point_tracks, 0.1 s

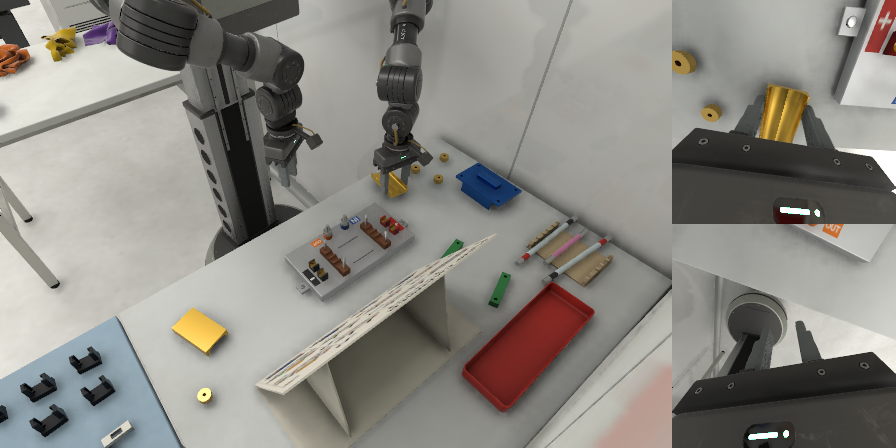R -112 -115 1031, 2 68 73, -33 70 -64, 32. L 153 -104 1133, 3 68 73, -87 38 -32, 52. Base. Camera 797, -2 -68 -73
0: (282.6, 133.5, 0.943)
1: (292.3, 168.4, 1.048)
2: (283.6, 182.1, 1.015)
10: (396.8, 146.4, 1.045)
11: (382.0, 188.1, 1.122)
12: (404.5, 178.6, 1.144)
base: (0.000, 0.000, 0.000)

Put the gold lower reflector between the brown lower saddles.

0: (282.3, 133.2, 0.944)
1: (292.1, 168.2, 1.048)
2: (283.4, 181.9, 1.015)
10: (389.1, 132.3, 1.021)
11: (375.4, 174.5, 1.101)
12: (396.7, 167.9, 1.117)
